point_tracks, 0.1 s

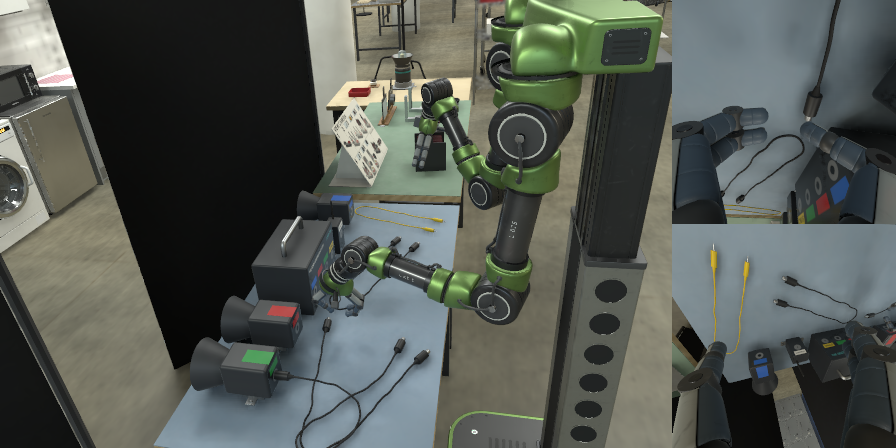R 274 -212 1736, -20 93 29, -18 26 -95, 126, tips 0 -75 146, 12 74 147, -12 74 147. L 12 242 1440, 10 76 64, -99 -1 16, 31, tips 0 25 129, 12 -23 130, -12 -24 130. Base. Camera 983, -10 -87 -49
0: (427.5, 122.7, 1.701)
1: (418.8, 155.7, 1.805)
2: (417.5, 162.0, 1.667)
3: (0.000, -0.075, 0.146)
4: (0.012, 0.074, 0.147)
5: (-0.012, 0.074, 0.147)
10: (335.1, 281.2, 1.363)
11: (330.2, 311.0, 1.445)
12: (348.6, 311.7, 1.436)
13: (0.000, 0.025, 0.129)
14: (0.012, -0.023, 0.130)
15: (-0.012, -0.024, 0.130)
base: (0.000, 0.000, 0.000)

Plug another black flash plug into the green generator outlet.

0: (427.6, 122.7, 1.701)
1: (418.9, 155.7, 1.805)
2: (417.6, 162.0, 1.667)
10: (322.9, 285.4, 1.393)
11: (318.4, 314.1, 1.475)
12: (336.6, 314.9, 1.467)
14: (0.012, -0.024, 0.130)
